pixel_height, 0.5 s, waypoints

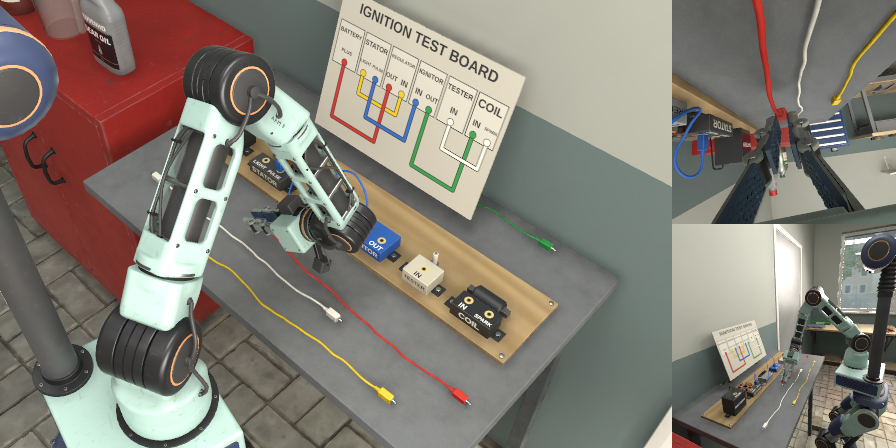R -147 1060 983, -62 55 56, -62 9 -78, 12. Base. Camera 1123, 0 74 68, 100 0 0

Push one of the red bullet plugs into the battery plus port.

R211164132505460445488
